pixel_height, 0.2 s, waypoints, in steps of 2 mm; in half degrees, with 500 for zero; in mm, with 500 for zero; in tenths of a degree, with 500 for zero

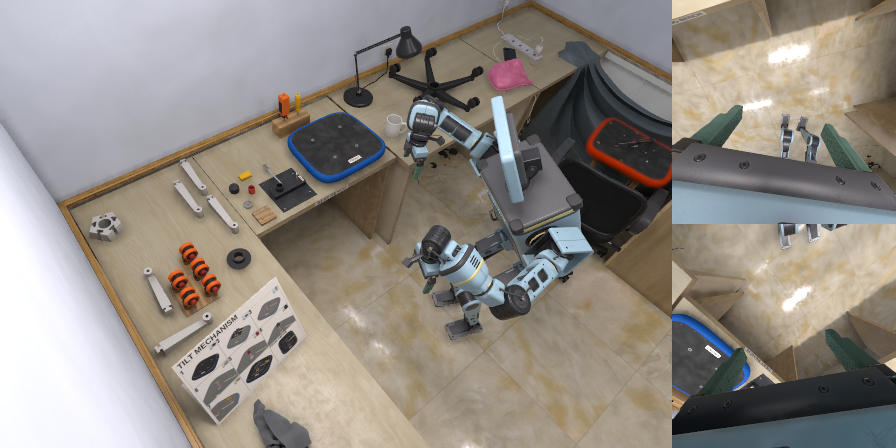R 387 1236 1231, 0 100 0, 21 0 -98, 110. L 380 1281 757, 0 100 0, -21 0 98, 110. Base. Camera 2333, 6 80 60, 100 -7 0

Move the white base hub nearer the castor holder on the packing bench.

R410164548500500500500 L419274525500500500500 B557482523
